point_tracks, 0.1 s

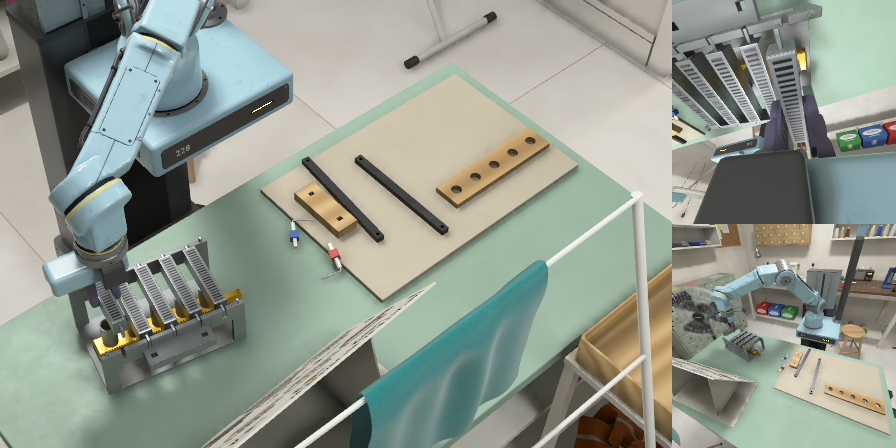R -309 92 1538, -2 65 76, -87 36 -34, 19. Camera 1369, 3 -66 -75
0: (97.6, 233.6, 1.447)
1: (122.9, 284.8, 1.544)
2: (96.3, 295.5, 1.531)

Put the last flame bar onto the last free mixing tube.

0: (97.0, 242.3, 1.458)
1: (115.2, 296.0, 1.552)
2: (101.4, 301.3, 1.545)
